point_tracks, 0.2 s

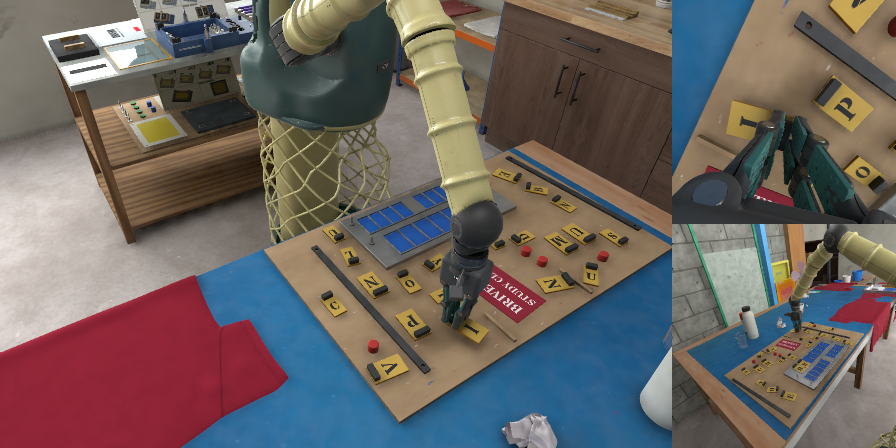R 240 177 1022, 0 77 64, -74 -42 52, 11. Base. Camera 845, 0 -77 -64
0: (465.2, 268.6, 0.946)
1: (462.4, 315.8, 1.014)
2: (448.8, 307.7, 1.030)
base: (0.000, 0.000, 0.000)

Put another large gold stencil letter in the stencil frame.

0: (467.8, 252.7, 0.954)
1: (462.9, 298.2, 1.027)
2: (453.1, 294.4, 1.035)
